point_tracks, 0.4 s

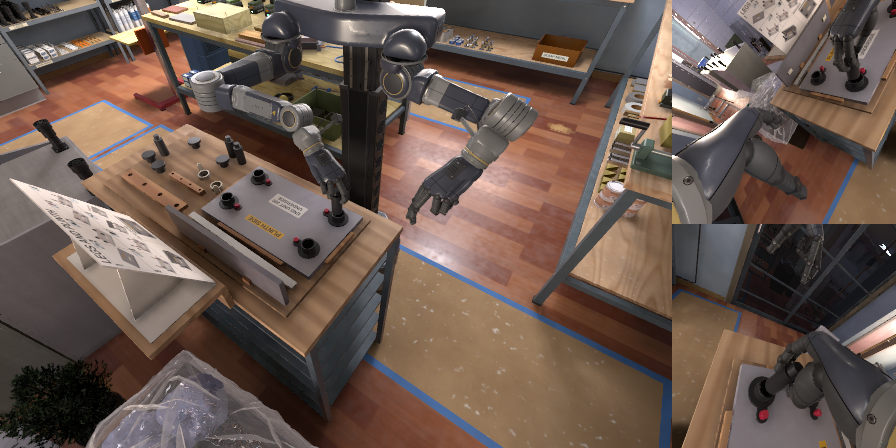R 9 -80 908, 19 73 66, 53 49 -69, 12, tips -6 33 119, 24 52 122, 9 68 126, -10 43 56, -22 42 51. L 223 -35 739, 4 66 75, 92 -32 24, 96, tips 15 12 123, 23 -106 124, 6 -106 125, -10 -40 66, -22 -39 60. Base. Camera 1605, -4 -67 -75
0: (329.8, 157.6, 0.829)
1: (335.3, 192.0, 0.919)
2: (341.5, 196.9, 0.897)
3: (-0.006, 0.033, 0.119)
4: (0.024, 0.052, 0.122)
5: (0.009, 0.068, 0.126)
6: (-0.010, 0.043, 0.056)
7: (-0.022, 0.042, 0.051)
10: (443.9, 166.1, 0.649)
11: (453.8, 200.0, 0.753)
12: (410.8, 215.8, 0.725)
13: (0.015, 0.012, 0.123)
14: (0.023, -0.106, 0.124)
15: (0.006, -0.106, 0.125)
16: (-0.010, -0.040, 0.066)
17: (-0.022, -0.039, 0.060)
base: (0.000, 0.000, 0.000)

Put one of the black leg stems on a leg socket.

0: (330.6, 156.8, 0.832)
1: (337.2, 192.1, 0.918)
2: (341.2, 195.2, 0.904)
3: (0.014, 0.057, 0.113)
4: (0.021, 0.046, 0.119)
5: (0.005, 0.049, 0.118)
6: (-0.010, 0.044, 0.055)
10: (443.8, 166.3, 0.650)
11: (453.7, 200.2, 0.753)
12: (410.8, 216.1, 0.726)
17: (-0.021, -0.039, 0.059)
